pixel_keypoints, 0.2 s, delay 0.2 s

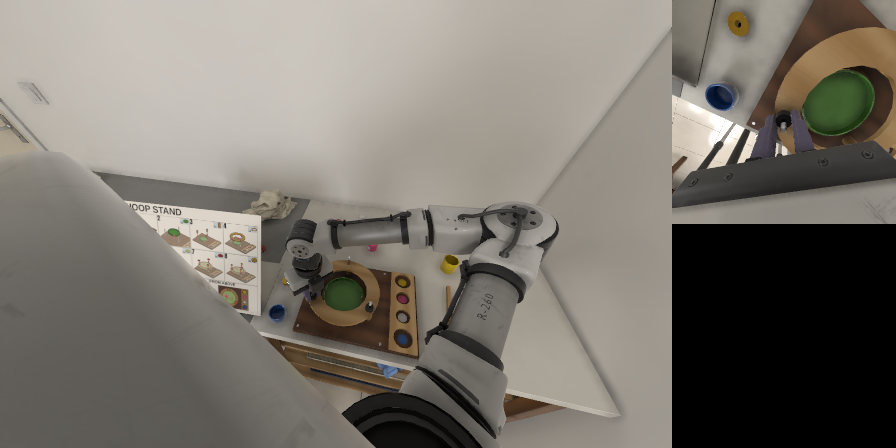R -65 194 623, 1 73 68, 84 -37 39, 21. Base. Camera 649, 0 -73 -68

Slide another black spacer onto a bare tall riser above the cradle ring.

R472566506466612500485596511 B500500500
